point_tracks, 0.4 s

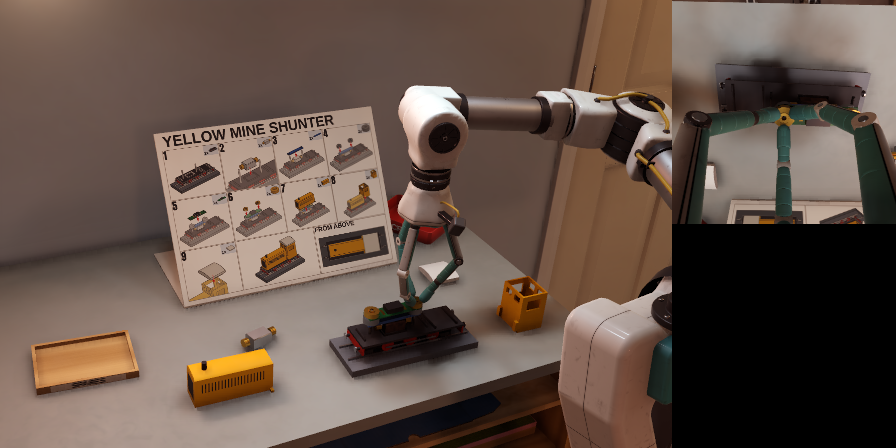R 128 115 1418, -6 87 48, -100 -7 1, 12, tips 0 -11 198, 11 6 198, -11 6 198. Camera 878, 5 -87 -48
0: (422.7, 229.9, 1.360)
1: (424.9, 295.8, 1.418)
2: (404.9, 294.3, 1.418)
3: (0.000, -0.011, 0.198)
4: (0.011, 0.006, 0.198)
5: (-0.011, 0.006, 0.198)

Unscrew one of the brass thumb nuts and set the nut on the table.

0: (422.8, 227.5, 1.359)
1: (421.3, 293.4, 1.416)
2: (408.8, 292.3, 1.417)
3: (0.000, -0.012, 0.198)
4: (0.008, 0.004, 0.197)
5: (-0.008, 0.005, 0.197)
